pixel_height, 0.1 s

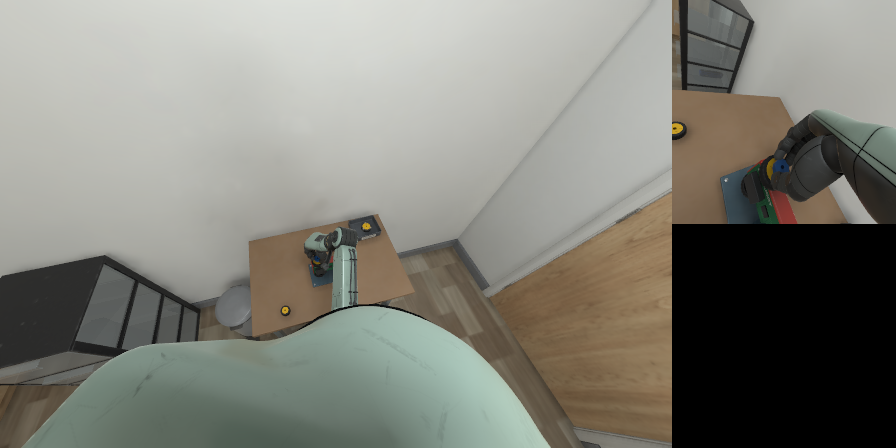R -78 853 442, 1 100 -2, -81 3 59, 18, tips 20 37 148, 31 73 150, 9 76 150, -13 49 71. Base. Head 26 54. Camera 1024, 0 81 59, 100 0 0

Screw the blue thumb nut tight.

R317257170501533499485t501513497i499493498m499491497r500501497 B500500500 E500500
